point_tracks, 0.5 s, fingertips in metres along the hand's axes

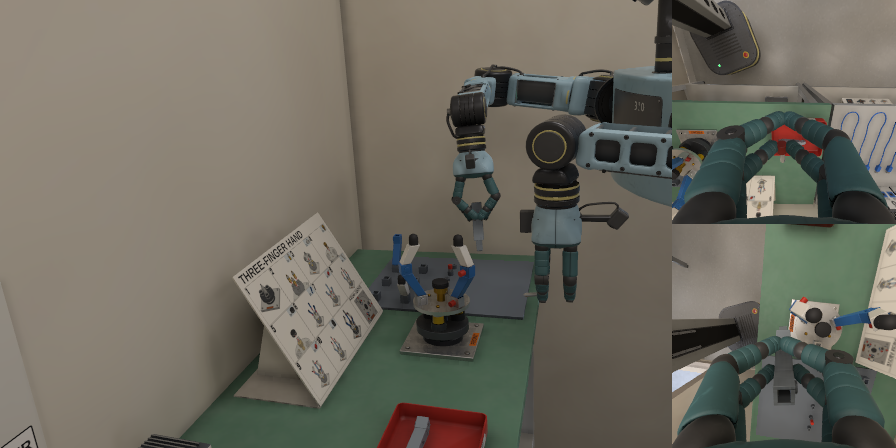R 297 -19 1271, 9 99 7, -96 7 27, 0, tips 19 -9 128, 19 3 127, -19 15 131, -19 -16 131. L 322 98 882, 10 95 29, -35 31 -88, 0, tips 19 5 130, 19 -5 130, -19 -14 131, -19 9 131. Base. Camera 674, -10 -95 -29
0: (471.3, 157.0, 1.263)
1: (480.6, 213.6, 1.268)
2: (470.9, 214.3, 1.273)
3 thumb: (0.019, -0.009, 0.128)
4 index: (0.019, 0.003, 0.127)
5 middle: (-0.019, 0.015, 0.131)
6 ring: (-0.019, -0.016, 0.131)
10: (555.5, 211.7, 0.847)
11: (555.0, 292.9, 0.873)
12: (555.4, 287.3, 0.891)
13 thumb: (0.019, 0.005, 0.130)
14 index: (0.019, -0.005, 0.130)
15 middle: (-0.019, -0.014, 0.131)
16 ring: (-0.019, 0.009, 0.131)
base: (0.000, 0.000, 0.000)

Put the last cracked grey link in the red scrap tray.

0: (478.7, 189.9, 1.189)
1: (488.5, 250.2, 1.168)
2: (478.0, 250.8, 1.173)
3 thumb: (0.019, -0.005, 0.126)
4 index: (0.019, -0.003, 0.123)
5 middle: (-0.019, -0.004, 0.122)
6 ring: (-0.019, 0.003, 0.122)
10: (555.0, 212.1, 0.846)
11: (554.6, 293.3, 0.873)
12: (555.0, 287.7, 0.891)
13 thumb: (0.019, -0.004, 0.125)
14 index: (0.019, 0.010, 0.121)
15 middle: (-0.019, 0.005, 0.122)
16 ring: (-0.019, -0.011, 0.121)
